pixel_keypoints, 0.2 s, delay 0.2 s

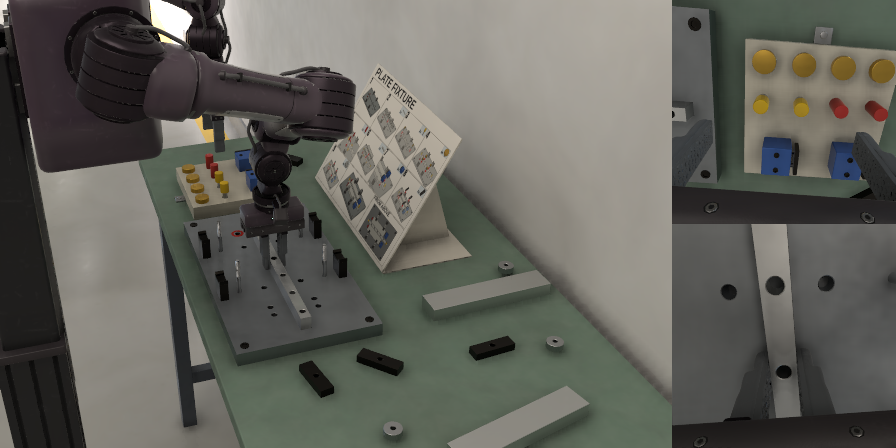R -117 70 1705, 0 86 50, -94 16 -29, 19. L -258 -188 1898, 0 86 50, -32 -48 82, 110. Base. Camera 963, 0 -86 -50

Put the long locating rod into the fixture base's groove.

R435473500451551501424559499 L373286500 B500500500
